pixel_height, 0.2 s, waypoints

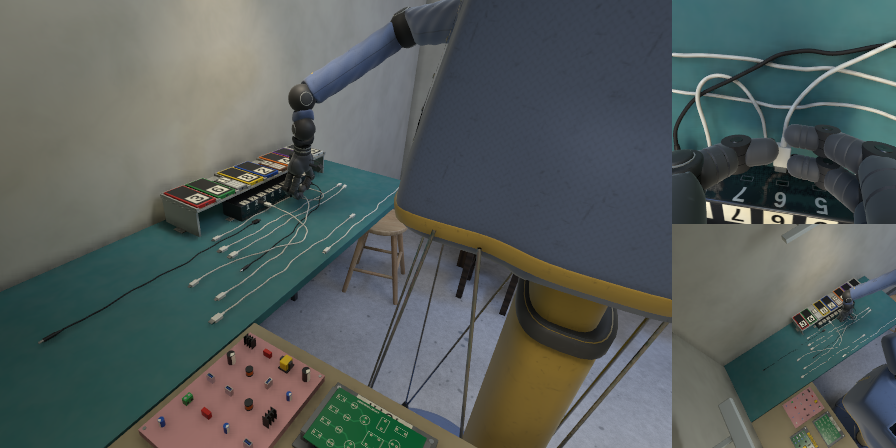R -107 594 1267, -7 98 17, -54 10 -84, 6, tips 0 -17 159, 15 9 161, -15 14 161. Base. Camera 629, 3 49 87, 100 -5 0

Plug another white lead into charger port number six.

R297193034500498500494t500513492i500489493m500487493 B500500500
